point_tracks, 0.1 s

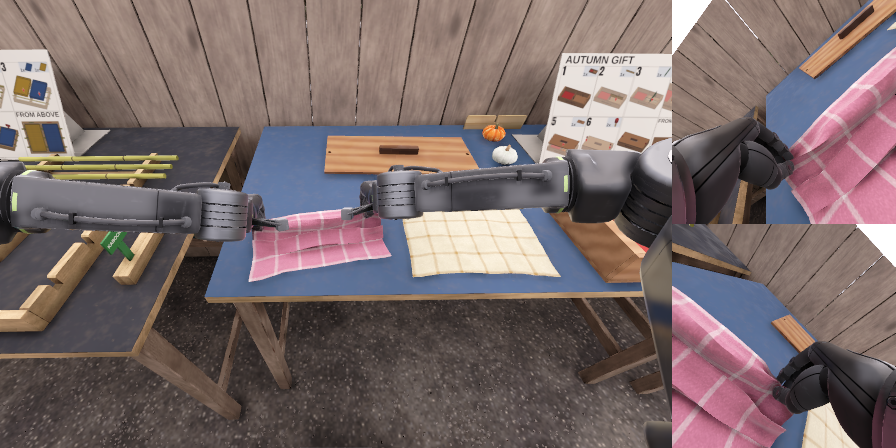R 68 -24 613, -2 56 83, -12 -83 55, 0, tips 14 36 103, 17 49 105, 4 49 105, -11 43 102, -24 45 91. L -161 6 584, -2 57 82, 12 82 -56, 0, tips 13 -38 102, 17 -49 105, 3 -49 103, -11 -46 102, -23 -47 92. Base. Head 0 46. Camera 482, 0 -69 -72
0: (373.0, 174.3, 0.513)
1: (366.6, 215.9, 0.607)
2: (364.9, 208.6, 0.618)
3: (0.014, 0.036, 0.103)
4: (0.017, 0.049, 0.105)
5: (0.004, 0.049, 0.105)
6: (-0.011, 0.043, 0.102)
7: (-0.024, 0.045, 0.091)
10: (244.8, 188.1, 0.485)
11: (258.8, 229.9, 0.578)
12: (259.2, 222.1, 0.589)
13: (0.013, -0.038, 0.102)
14: (0.017, -0.049, 0.105)
15: (0.003, -0.049, 0.103)
16: (-0.011, -0.046, 0.102)
17: (-0.023, -0.047, 0.092)
base: (0.000, 0.000, 0.000)
head: (0.000, 0.800)

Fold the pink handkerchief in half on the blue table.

0: (372.9, 173.6, 0.512)
1: (366.5, 215.5, 0.606)
2: (364.9, 208.2, 0.617)
3: (0.015, 0.048, 0.097)
4: (0.017, 0.039, 0.101)
5: (0.004, 0.046, 0.104)
6: (-0.011, 0.044, 0.102)
10: (244.6, 187.6, 0.484)
11: (258.7, 229.6, 0.577)
12: (259.0, 221.8, 0.588)
13: (0.014, -0.047, 0.098)
14: (0.017, -0.041, 0.102)
15: (0.004, -0.048, 0.103)
16: (-0.011, -0.045, 0.102)
